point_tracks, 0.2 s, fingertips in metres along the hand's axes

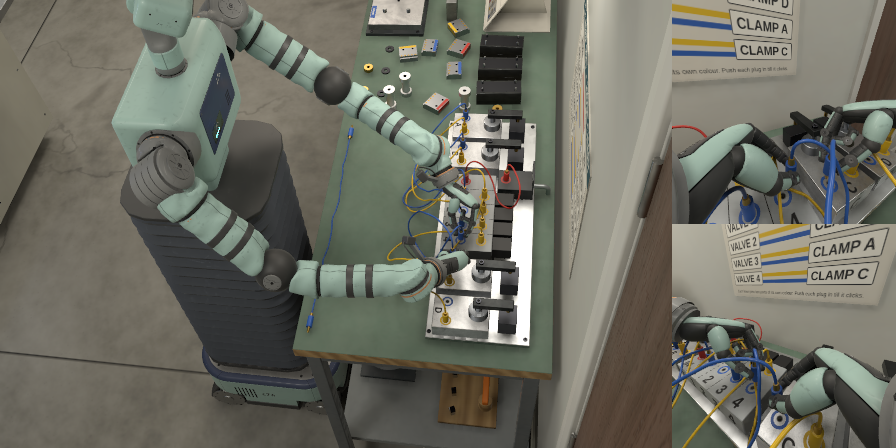R 265 66 1798, 6 -16 98, 99 -11 -8, 2, tips 12 30 105, 13 52 106, 5 38 53. L 289 19 1829, -11 97 20, -95 -16 26, 2, tips 13 -30 104, 13 -51 105, 6 -38 53. Base. Camera 1615, -13 -58 -80
0: (455.9, 263.1, 1.680)
1: (446.5, 252.4, 1.799)
2: (456.1, 251.4, 1.798)
3 thumb: (0.012, 0.030, 0.105)
4 index: (0.013, 0.052, 0.106)
5 middle: (0.005, 0.038, 0.053)
10: (467.2, 180.0, 1.806)
11: (455.1, 230.3, 1.832)
12: (464.6, 231.9, 1.826)
13 thumb: (0.013, -0.030, 0.104)
14 index: (0.013, -0.051, 0.105)
15 middle: (0.006, -0.038, 0.053)
base: (0.000, 0.000, 0.000)

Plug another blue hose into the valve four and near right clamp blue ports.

0: (455.7, 265.1, 1.681)
1: (446.8, 254.3, 1.800)
2: (455.6, 253.3, 1.798)
3 thumb: (0.013, 0.041, 0.102)
4 index: (0.015, 0.040, 0.102)
10: (467.4, 177.6, 1.814)
11: (456.0, 227.7, 1.841)
12: (464.6, 229.1, 1.836)
13 thumb: (0.014, -0.038, 0.101)
14 index: (0.014, -0.043, 0.102)
